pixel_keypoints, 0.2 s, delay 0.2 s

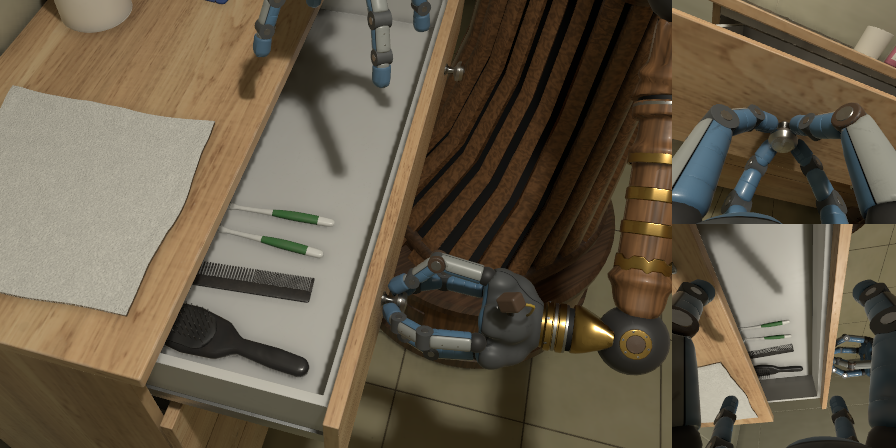R 11 -245 880, -4 74 67, 38 63 -67, 195, tips 0 -110 179, 109 0 179, 0 109 179, -109 0 179. L 80 100 897, -95 -13 28, -2 -88 -47, 27, tips 0 23 174, 24 1 175, 0 -24 175, -23 1 175. Camera 837, -1 -59 -81

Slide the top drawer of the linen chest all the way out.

R514105500 L709656486613617490611648482t500487492i475499485m500526484r525499485
